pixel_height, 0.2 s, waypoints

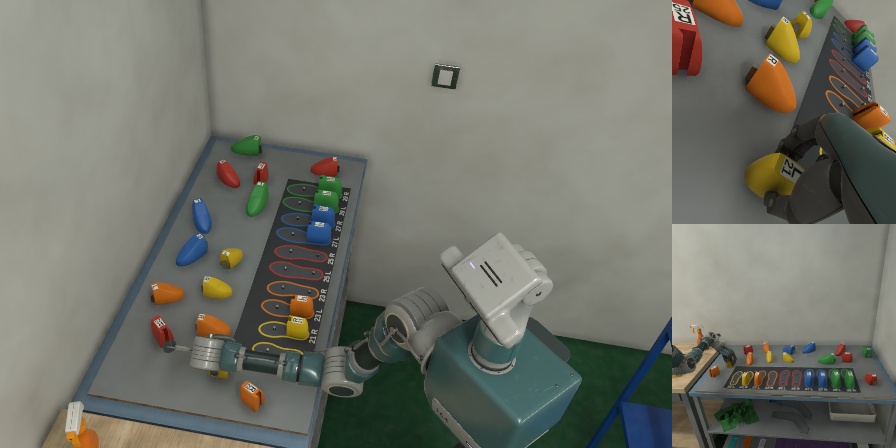R -215 1471 1011, 0 100 0, 15 0 99, 31, tips 15 24 124, 24 69 125, 6 70 125, -10 40 65, -21 39 59. Base. Camera 1519, 5 68 73, 100 -7 0

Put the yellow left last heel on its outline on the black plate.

R217360062500500500484t503534487i498483495m499483494r500500497l501500497 B500500500
